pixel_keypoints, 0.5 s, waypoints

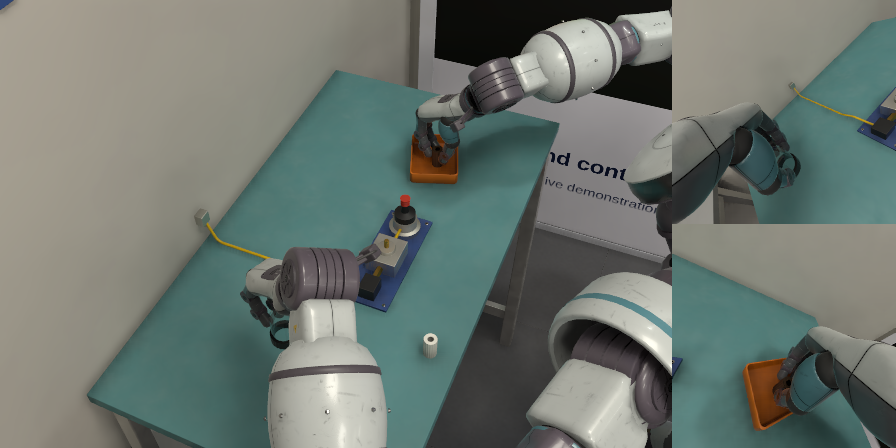R 214 -152 1618, 6 68 73, -65 -53 54, 15, tips 22 39 153, 30 75 154, 5 75 154. L -79 153 1197, 5 68 73, 73 48 -50, 31, tips 21 -34 153, 30 -84 154, 6 -86 154. Camera 1133, -5 -68 -73

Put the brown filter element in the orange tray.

R602325501606399500592384502t500496500i500504500m500505500 L441572500458653503441635497t501478494i499512497m500509497
